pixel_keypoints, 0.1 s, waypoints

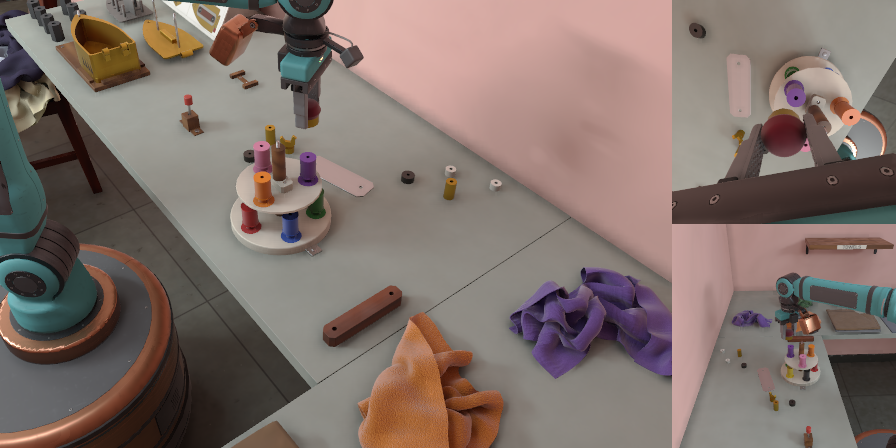R -49 -190 1069, -2 72 69, -33 65 -69, 44. Base. Camera 817, 3 -73 -69

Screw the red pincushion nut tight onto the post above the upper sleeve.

R437259480445343479435369484 B500499500
